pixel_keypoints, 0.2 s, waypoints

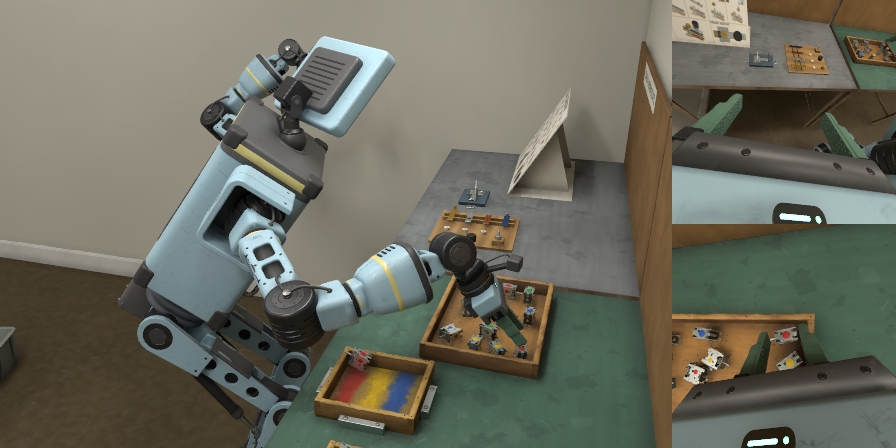R 344 205 1375, 63 74 23, -12 39 -91, 41. L 8 -394 2227, 71 68 -18, -53 34 -78, 110. Base. Camera 791, -1 -92 -38

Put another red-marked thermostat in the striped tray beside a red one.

R642593501678648501681673501 B500500500
